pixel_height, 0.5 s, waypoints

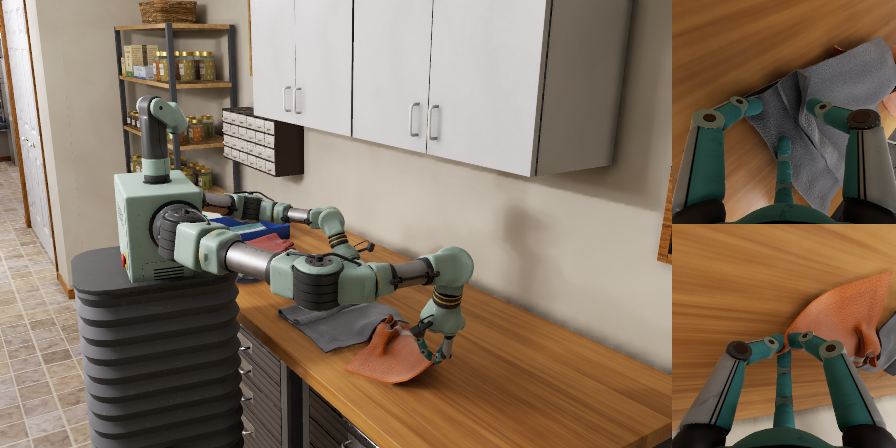R 223 660 1251, -6 97 23, -25 -24 94, 4, tips 0 -7 146, 9 7 146, -11 6 146. L 67 733 1804, 34 83 -45, 50 -56 -66, 57, tips 0 36 146, 32 -18 146, -31 -18 147. Base. Camera 765, 0 28 96, 100 -1 0

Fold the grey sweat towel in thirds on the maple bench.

R437356107499499500512t500521486i474483479m525486481 L356290030500500500501t500500500i501498501m500500499 B500500500
